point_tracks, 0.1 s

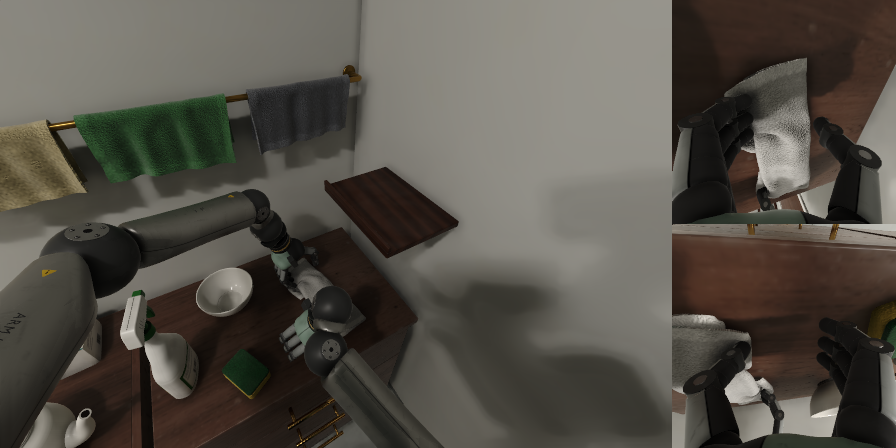R -74 286 697, -28 56 78, -80 31 -52, 79, tips 0 -49 145, 23 47 146, 0 48 146, -23 48 147. L -101 141 834, 28 59 76, 83 -55 11, 71, tips 0 44 145, 23 -44 147, 0 -44 147, -23 -45 147. Base. Head -8 42. Camera 706, 0 -74 -67
0: (316.9, 322.5, 0.603)
1: (321.9, 325.7, 0.723)
2: (288.5, 346.3, 0.671)
3: (0.000, -0.049, 0.145)
4: (0.023, 0.047, 0.146)
5: (0.000, 0.048, 0.146)
6: (-0.023, 0.048, 0.147)
10: (285.1, 248.9, 0.743)
11: (314.3, 260.9, 0.839)
12: (289.1, 277.8, 0.829)
13: (0.000, 0.044, 0.145)
14: (0.023, -0.044, 0.147)
15: (0.000, -0.044, 0.147)
16: (-0.023, -0.045, 0.147)
base: (0.000, 0.000, 0.000)
head: (-0.140, 0.732)

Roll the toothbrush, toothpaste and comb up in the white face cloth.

0: (316.9, 322.5, 0.604)
1: (322.0, 325.8, 0.723)
2: (288.3, 346.5, 0.671)
3: (0.000, -0.050, 0.145)
4: (0.023, 0.048, 0.146)
10: (284.4, 247.7, 0.740)
11: (313.9, 260.1, 0.837)
12: (287.6, 277.5, 0.825)
14: (0.023, -0.046, 0.147)
15: (0.000, -0.047, 0.147)
16: (-0.023, -0.045, 0.146)
